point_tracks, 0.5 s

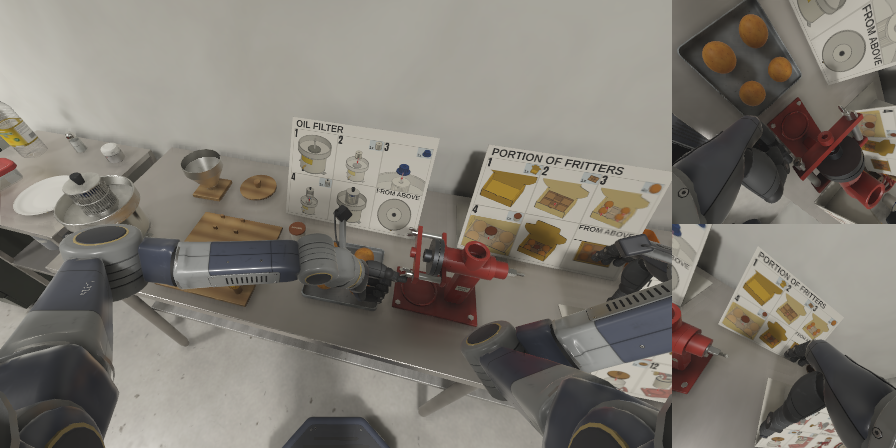R 476 104 507, 0 64 76, 42 -69 58, 96, tips 15 -12 123, 21 106 124, 4 106 125, -13 107 122, -28 104 102. L 141 121 617, 96 22 18, 24 -28 -93, 0, tips 21 -44 80, 17 -47 124, 6 -44 74, -10 -40 66, -22 -39 60. Base. Head 0 50. Camera 1526, 0 -64 -77
0: (664.4, 241.3, 0.415)
1: (609.0, 310.3, 0.473)
2: (600.7, 256.8, 0.541)
3: (0.015, -0.012, 0.123)
4: (0.021, 0.106, 0.124)
5: (0.004, 0.106, 0.125)
6: (-0.013, 0.107, 0.122)
7: (-0.028, 0.104, 0.102)
10: (347.5, 268.9, 0.595)
11: (402.6, 278.8, 0.608)
12: (398.4, 279.7, 0.626)
13: (0.021, -0.044, 0.080)
14: (0.017, -0.047, 0.124)
15: (0.006, -0.044, 0.074)
16: (-0.010, -0.040, 0.066)
17: (-0.022, -0.039, 0.060)
base: (0.000, 0.000, 0.000)
head: (0.002, 0.871)

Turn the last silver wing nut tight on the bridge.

0: (664.0, 241.0, 0.416)
1: (608.8, 309.9, 0.474)
2: (600.5, 256.6, 0.542)
10: (350.7, 253.7, 0.595)
11: (405.8, 263.8, 0.608)
12: (401.4, 265.2, 0.626)
14: (0.017, -0.051, 0.126)
